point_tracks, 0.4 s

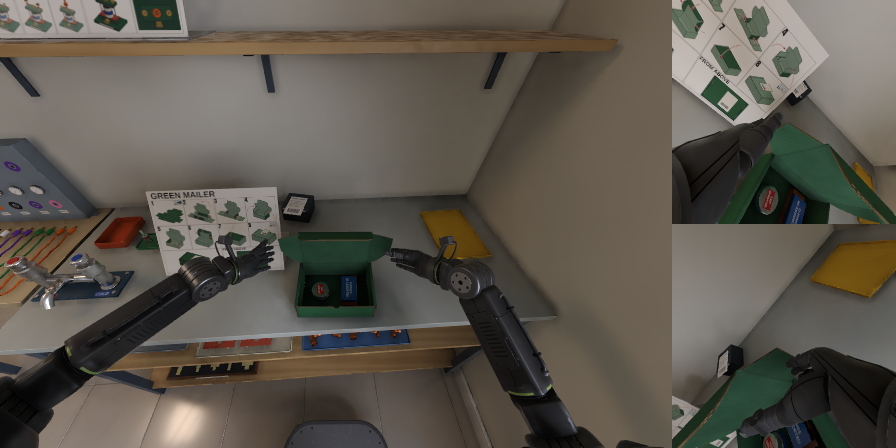R 150 87 615, -93 -3 37, 38 -8 92, 81, tips 30 -1 105, 18 94 102, 3 93 105, -11 92 102, -24 88 86. L -149 87 614, 93 -3 37, 37 8 -93, 25, tips 47 -87 63, 22 -120 82, 3 -129 86, -15 -122 82, -34 -103 71. Base. Head 0 45. Camera 704, 0 -71 -71
0: (437.6, 258.9, 0.570)
1: (386.6, 259.1, 0.569)
2: (392.1, 251.2, 0.662)
3: (0.030, -0.001, 0.105)
4: (0.018, 0.094, 0.102)
5: (0.003, 0.093, 0.105)
6: (-0.011, 0.092, 0.102)
7: (-0.024, 0.088, 0.086)
10: (232.7, 258.7, 0.570)
11: (282.0, 256.6, 0.593)
12: (279.6, 253.1, 0.635)
13: (0.047, -0.087, 0.063)
14: (0.022, -0.120, 0.082)
15: (0.003, -0.129, 0.086)
16: (-0.015, -0.122, 0.082)
17: (-0.034, -0.103, 0.071)
base: (0.000, 0.000, 0.000)
head: (-0.005, 0.783)

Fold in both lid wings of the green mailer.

0: (437.6, 258.9, 0.570)
1: (388.4, 256.6, 0.595)
2: (390.7, 253.2, 0.635)
3: (0.049, 0.086, 0.063)
4: (0.022, 0.120, 0.082)
5: (0.004, 0.125, 0.089)
6: (-0.014, 0.118, 0.085)
7: (-0.033, 0.102, 0.073)
10: (232.7, 258.6, 0.569)
11: (282.1, 256.6, 0.593)
12: (279.6, 253.1, 0.635)
14: (0.023, -0.120, 0.082)
